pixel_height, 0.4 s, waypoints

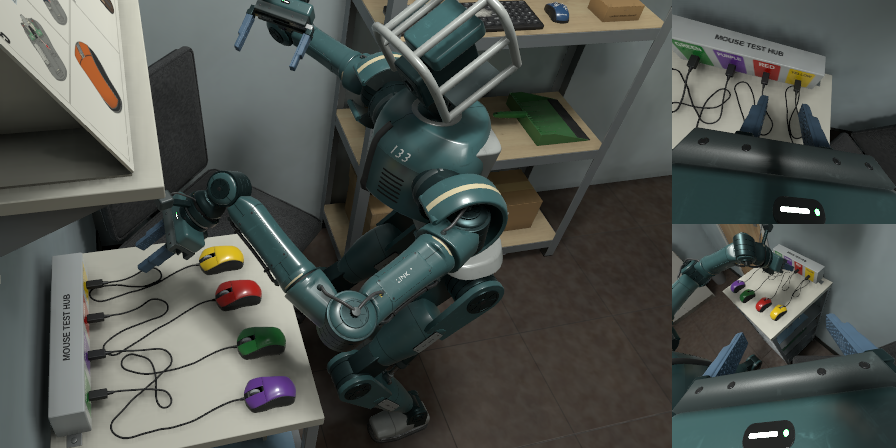R -65 712 1149, -32 57 -76, -93 -6 35, 110. L -251 915 773, -71 67 -20, -27 0 96, 44. Base. Camera 1051, 8 72 69, 99 -10 0

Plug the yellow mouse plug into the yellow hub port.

R266053338500500500500 L157251150500500499500 B500500500
